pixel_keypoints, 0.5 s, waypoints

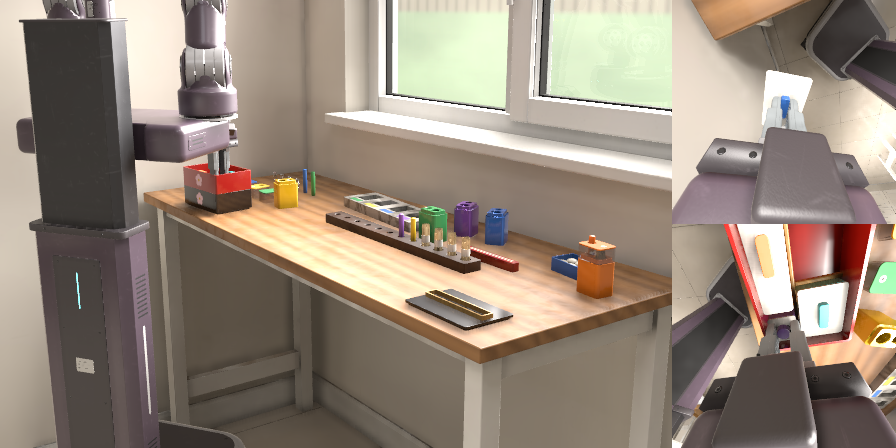R -307 -130 2316, 1 97 25, 77 -17 61, 20. L -600 -201 2408, 1 97 25, 8 25 -97, 11. Base. Camera 1371, -1 -97 -25

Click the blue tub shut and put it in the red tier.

R380341497377410498388408496 L279324500281391502283388498 B500500500
